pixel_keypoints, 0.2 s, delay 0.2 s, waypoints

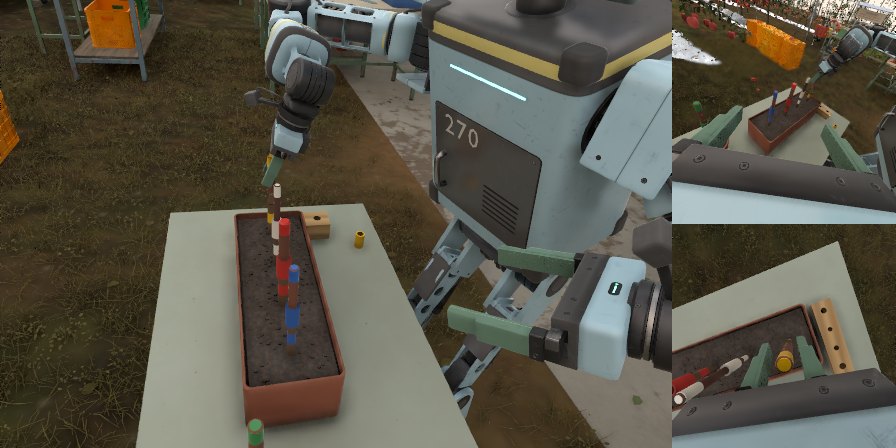R -138 -101 876, -44 74 51, -9 -60 79, 36. L 152 61 427, -75 -13 65, 63 -42 65, 110. Base. Camera 706, 9 -80 -59

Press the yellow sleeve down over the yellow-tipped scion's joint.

R455348500432436496433413502 L794635501675543501623644500 B500500500
